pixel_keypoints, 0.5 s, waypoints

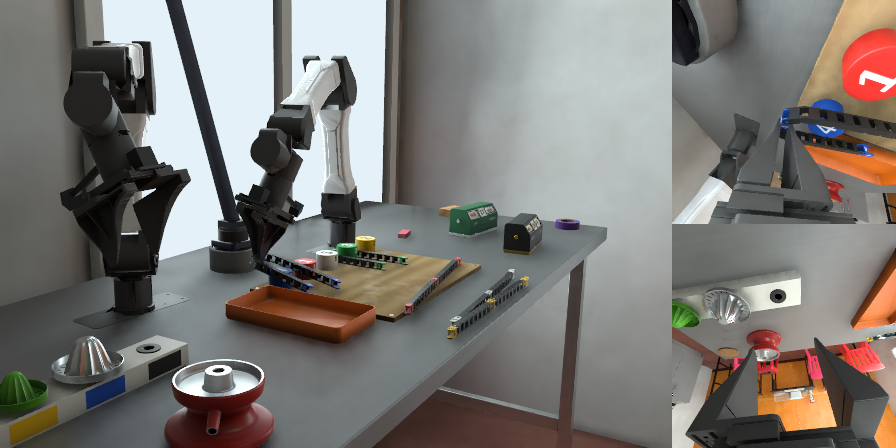R -273 38 959, 42 91 -5, 47 -17 87, 75. L -144 58 1351, -39 92 -9, 83 30 -46, 9. Camera 388, 1 -98 -20

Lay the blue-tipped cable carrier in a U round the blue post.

R262420500271551500321530500 L448474503434565500426561497
